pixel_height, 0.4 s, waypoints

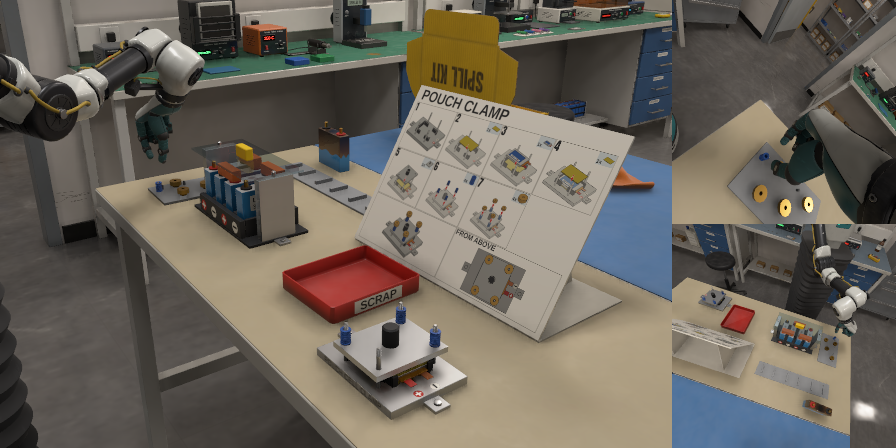R -387 425 1368, 1 100 0, -74 1 67, 15, tips 15 26 124, 15 68 125, 7 43 74, -10 40 66, -22 39 60. Base. Camera 514, 0 40 92, 100 1 0

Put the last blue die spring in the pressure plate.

R157180027501494500499t500499500i500500500m500500500r500501499l500500500
